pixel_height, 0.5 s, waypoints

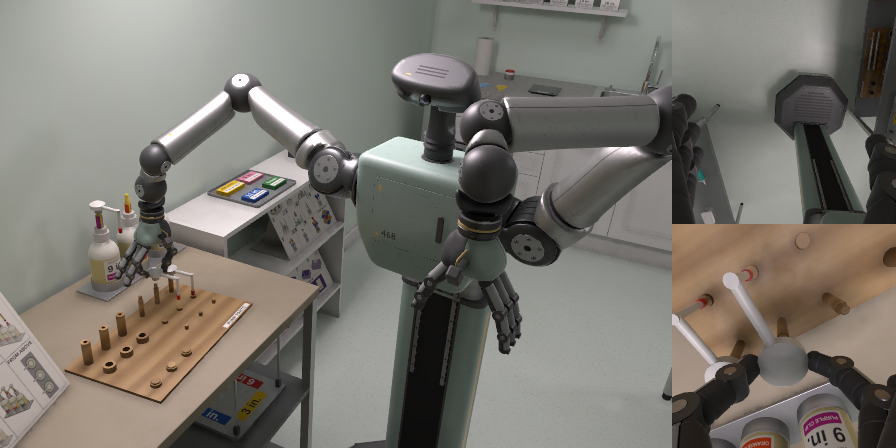R -438 829 1373, -4 100 -3, -71 -5 -70, 33, tips 0 -27 144, 23 88 140, 0 24 146, -23 90 139. L 217 520 758, 0 100 0, -83 0 56, 126, tips 0 76 145, 23 -74 147, 0 -74 147, -23 -74 147. Base. Camera 940, 2 44 90, 100 -5 0

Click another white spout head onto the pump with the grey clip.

R168231190501501499485t500521493i500490505m500471488r500493504 L463317420500500500500 B500500500
